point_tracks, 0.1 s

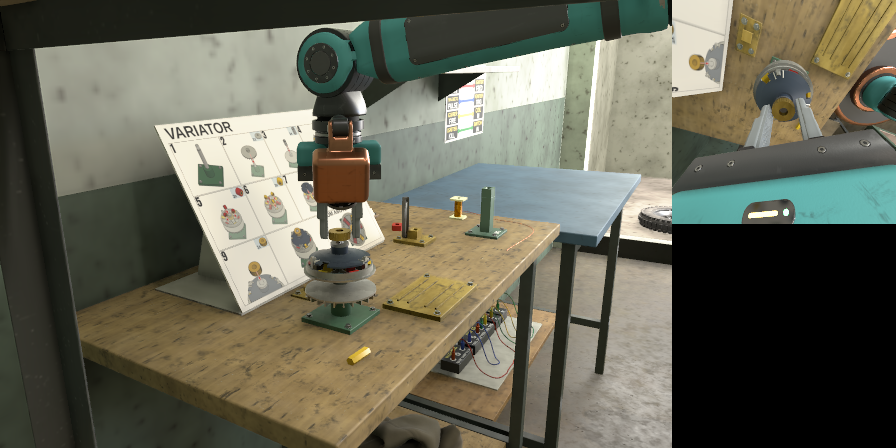R 6 7 774, 2 96 26, 100 -2 2, 33. Camera 344, -2 -97 -26
0: (337.5, 142.1, 0.742)
1: (320.0, 228.2, 0.773)
2: (358.0, 227.3, 0.774)

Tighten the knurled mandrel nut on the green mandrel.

0: (336.9, 142.3, 0.742)
1: (322.9, 231.4, 0.758)
2: (353.3, 224.7, 0.789)
